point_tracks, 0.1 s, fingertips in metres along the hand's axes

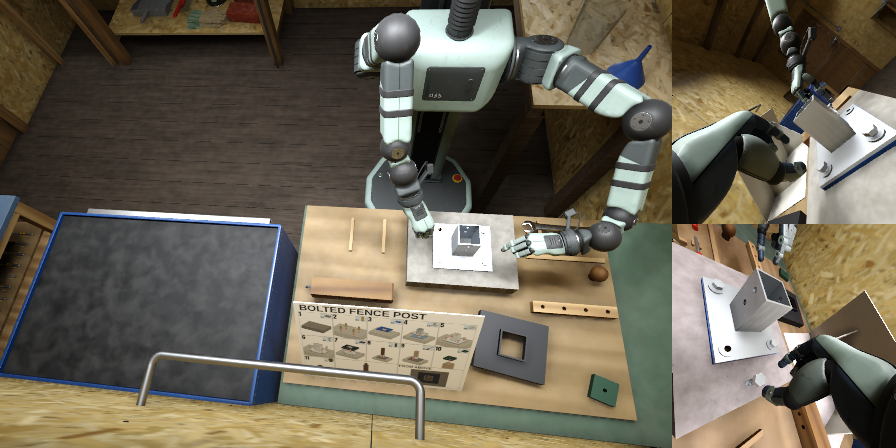R 232 13 1048, 8 38 92, 47 80 -37, 19, tips 12 17 104, 13 61 105, 6 37 63, -9 33 56. L 451 67 988, -54 37 76, 84 16 52, 20, tips 13 -17 105, 13 -62 105, 6 -37 63, -8 -34 56. Base. Camera 1136, -9 -38 -92
0: (425.6, 209.7, 0.938)
1: (415.7, 222.0, 1.055)
2: (423.8, 233.6, 1.041)
3 thumb: (0.012, 0.017, 0.104)
4 index: (0.013, 0.061, 0.105)
5 middle: (0.006, 0.037, 0.063)
6 ring: (-0.009, 0.033, 0.056)
10: (555.5, 233.0, 0.897)
11: (514.7, 250.2, 0.998)
12: (505.4, 248.2, 0.977)
13 thumb: (0.013, -0.017, 0.105)
14 index: (0.013, -0.062, 0.105)
15 middle: (0.006, -0.037, 0.063)
16 ring: (-0.008, -0.034, 0.056)
base: (0.000, 0.000, 0.000)

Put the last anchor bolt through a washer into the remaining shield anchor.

0: (424.2, 212.8, 0.956)
1: (414.9, 224.4, 1.074)
2: (422.7, 235.9, 1.059)
3 thumb: (0.013, 0.017, 0.104)
4 index: (0.013, 0.062, 0.105)
6 ring: (-0.009, 0.034, 0.056)
10: (555.5, 233.3, 0.897)
11: (514.7, 250.4, 0.998)
12: (505.4, 248.4, 0.977)
13 thumb: (0.012, -0.017, 0.105)
15 middle: (0.006, -0.037, 0.062)
